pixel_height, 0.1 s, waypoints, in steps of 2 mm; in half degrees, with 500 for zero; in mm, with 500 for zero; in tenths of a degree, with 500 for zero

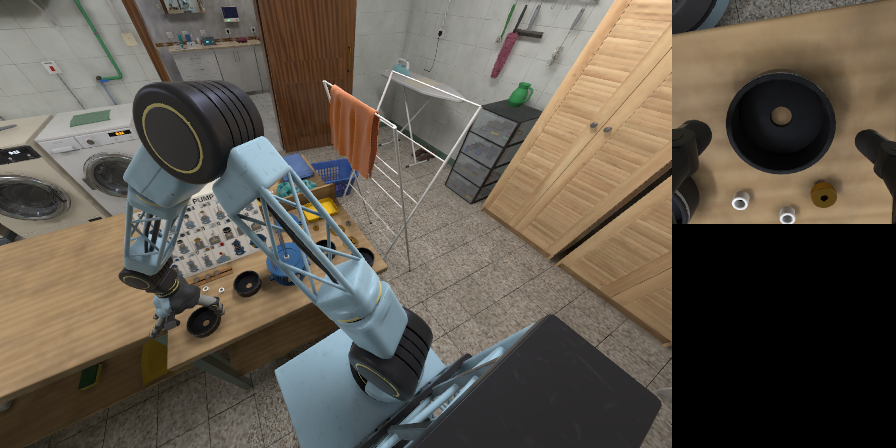R -467 765 286, 2 100 -6, -97 1 -26, 117, tips 0 -71 176, 30 122 159, 0 70 179, -30 125 157. Base. Camera 1631, 0 73 68, 100 0 0

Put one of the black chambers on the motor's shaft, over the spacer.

R199318422500500501481t500512500i500504497m500490500r500500501 B500500499
